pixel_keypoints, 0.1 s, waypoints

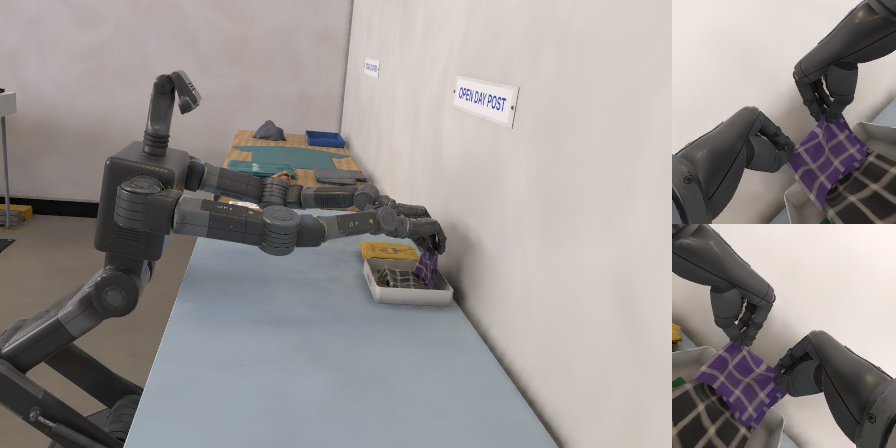R 280 71 1761, 46 75 48, 77 -61 21, 0, tips 16 36 125, 22 51 126, 4 49 126, -12 47 122, -28 49 110. L 271 45 1843, 50 86 10, -83 43 36, 0, tips 15 -38 125, 22 -50 125, 4 -52 124, -12 -47 122, -28 -49 109. Base. Camera 674, 10 -96 -28

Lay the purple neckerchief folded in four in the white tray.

R572500502584552503589545503t501520492i499489496m501493496r500500500l501501500 L563480503575536504584531502t502482493i498510496m500502499l500500500 B500501500
